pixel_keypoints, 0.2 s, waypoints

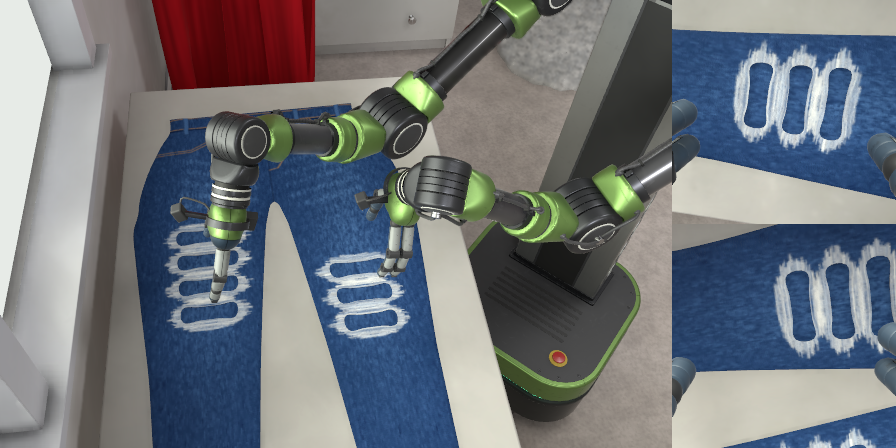R -201 62 1189, -28 60 75, -10 -79 60, 111, tips 0 -64 146, 12 64 146, -12 64 146. L 77 29 1223, -27 62 73, -21 -78 59, 103, tips 0 61 145, 12 -59 146, -12 -59 146. Camera 1197, 2 -61 -79

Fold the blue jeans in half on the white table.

R393504520381618518381520519t500500500i500500500m500500500 L566472519534496519551583516t500500501i500500500m500500500
